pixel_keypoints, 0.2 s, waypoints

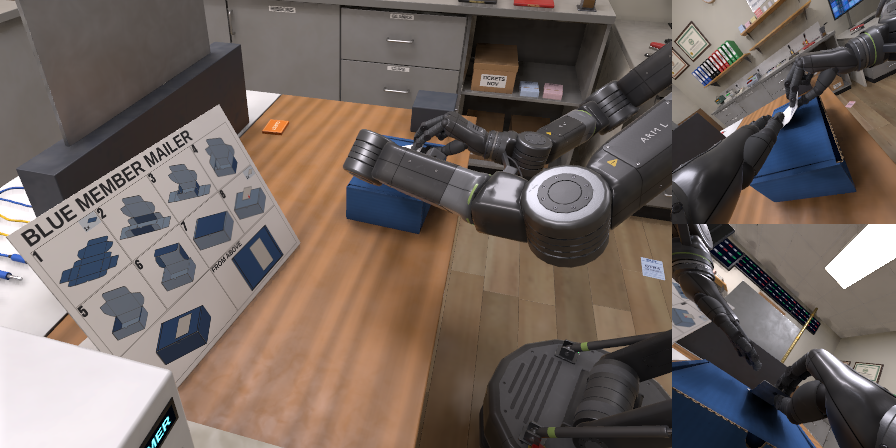R 175 -163 1096, -80 26 54, -50 -79 -36, 0, tips 15 39 124, 24 50 125, 6 50 125, -10 43 56, -22 42 51. L 96 -65 1023, 12 62 78, -4 79 -62, 30, tips 55 -104 74, 27 -144 97, 4 -153 102, -17 -146 96, -39 -123 85. Base. Camera 637, 0 -81 -59

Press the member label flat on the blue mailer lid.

R634356502584393503580381503t501512495i498494497m500494497r500499500l501499500 L546382503549465502548433505t500500500m500500500r500499498 B500500500
